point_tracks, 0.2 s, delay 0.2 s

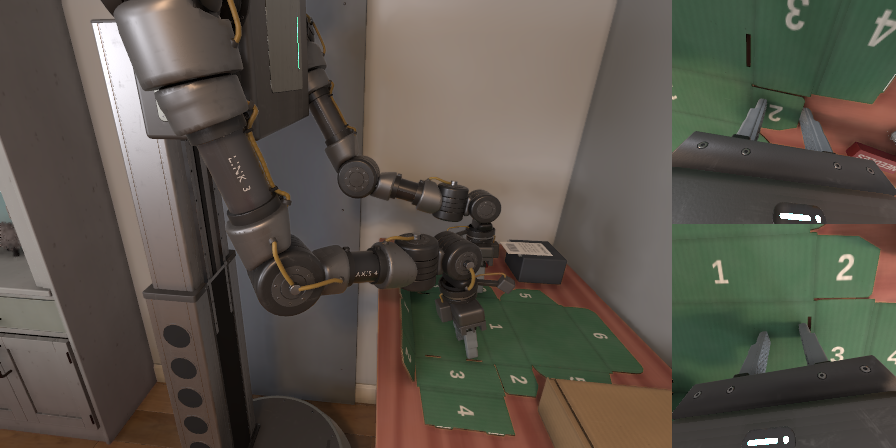R 265 241 716, 25 89 38, 7 38 -92, 42. L 370 155 927, 5 95 29, 19 -30 94, 47. Base. Camera 513, 0 -92 -38
0: (458.4, 293.7, 0.669)
1: (459.4, 331.5, 0.744)
2: (471.8, 352.5, 0.687)
10: (478.5, 238.8, 0.892)
11: (473.2, 276.2, 0.958)
12: (477.8, 287.8, 0.895)
base: (0.000, 0.000, 0.000)

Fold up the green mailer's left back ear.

0: (457.3, 301.5, 0.676)
1: (457.6, 338.2, 0.751)
2: (470.0, 359.6, 0.694)
10: (471.0, 238.2, 0.893)
11: (473.6, 276.3, 0.951)
12: (481.0, 286.7, 0.888)
